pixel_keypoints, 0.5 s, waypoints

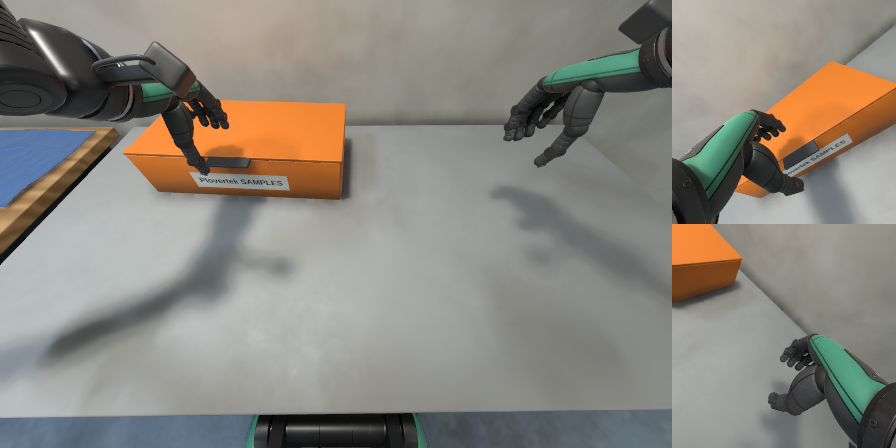R 299 -123 348, 0 61 80, -14 -79 60, 52, tips 14 14 124, 21 80 125, 4 80 125, -13 81 121, -28 83 109. L -201 -130 362, 2 40 92, -7 91 -40, 80, tips 15 0 124, 21 -94 126, 4 -94 125, -13 -94 122, -27 -94 107. Base. Head 0 38. Camera 368, 0 -60 -80

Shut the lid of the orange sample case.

R761240499705400504676363496t500500500i500500500m500501500r500500500l500500500 L276181332333385335362323384t500500500i500500500m500500500r500500500l500498500 B500500500 E501500
